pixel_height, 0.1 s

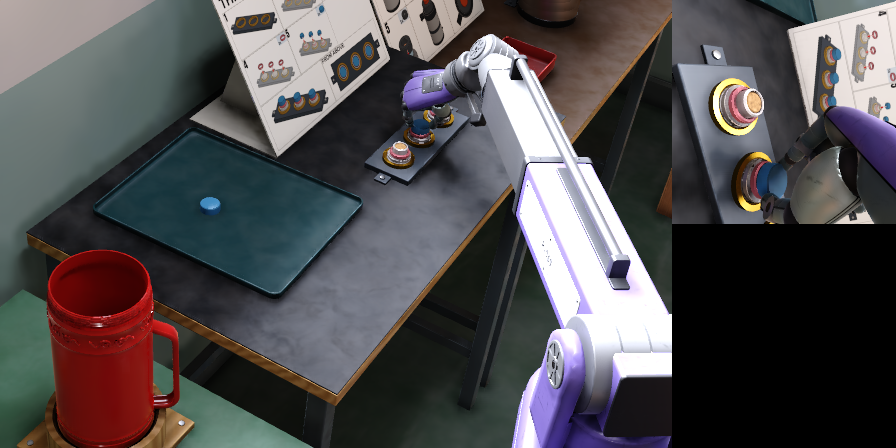R 268 1150 1676, 12 89 43, -99 8 11, 8, tips 15 27 122, 15 67 123, 7 33 71, -8 29 65, -17 31 57. Base. Camera 1200, 6 64 76, 100 -10 0

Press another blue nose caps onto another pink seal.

R420125043500500500492t505536483i507464486m500500499r499500498l501500500 B500500500
